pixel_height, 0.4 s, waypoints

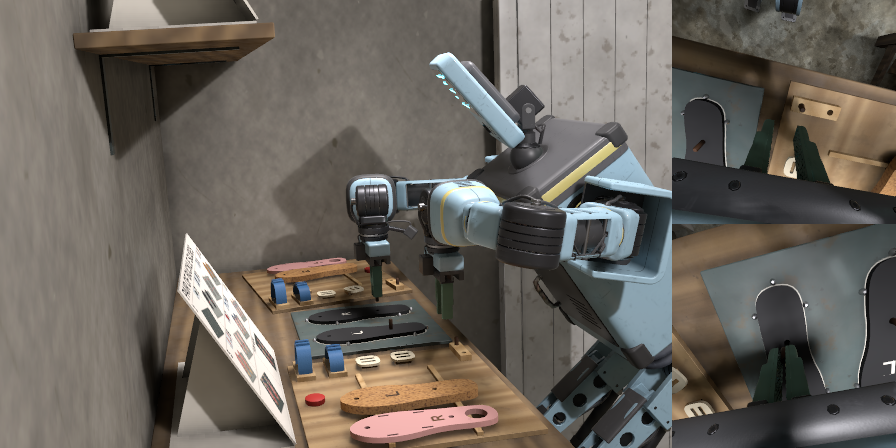R 62 495 1703, 0 100 1, 16 1 -99, 6. L 183 473 1461, -1 100 0, 16 1 -99, 24. Base. Camera 559, -1 19 98, 100 6 0

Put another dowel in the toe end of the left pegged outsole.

R376292058499500500494 L454317075499500499500 B500500500
